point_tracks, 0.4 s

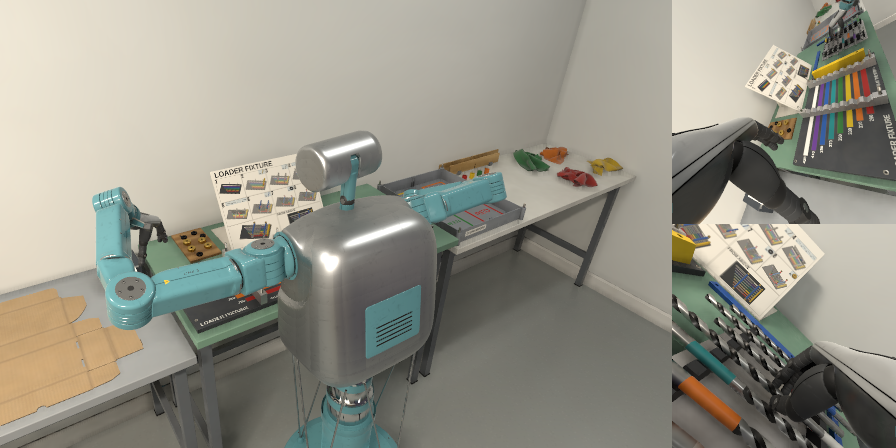R 175 18 1850, -14 79 60, -56 -56 61, 7, tips 15 36 124, 24 57 126, 6 58 124. L -506 71 1306, -5 86 50, -18 49 -85, 96, tips 15 12 123, 21 -106 124, 4 -106 125. Base. Camera 970, 5 -86 -50
0: (385.8, 202.6, 1.778)
1: (381.8, 229.5, 1.842)
2: (377.6, 225.7, 1.858)
3: (0.015, 0.036, 0.124)
4: (0.024, 0.057, 0.126)
5: (0.006, 0.058, 0.124)
10: (145.2, 210.6, 1.246)
11: (140.6, 260.3, 1.257)
12: (162.0, 237.8, 1.356)
13: (0.015, 0.012, 0.123)
14: (0.021, -0.106, 0.124)
15: (0.004, -0.106, 0.125)
base: (0.000, 0.000, 0.000)

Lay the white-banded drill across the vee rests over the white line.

0: (373.9, 194.8, 1.736)
1: (369.8, 222.2, 1.802)
2: (366.6, 219.3, 1.814)
3: (0.017, 0.054, 0.117)
4: (0.022, 0.047, 0.122)
5: (0.005, 0.051, 0.121)
10: (145.2, 210.4, 1.245)
11: (140.5, 260.2, 1.256)
12: (162.0, 237.6, 1.355)
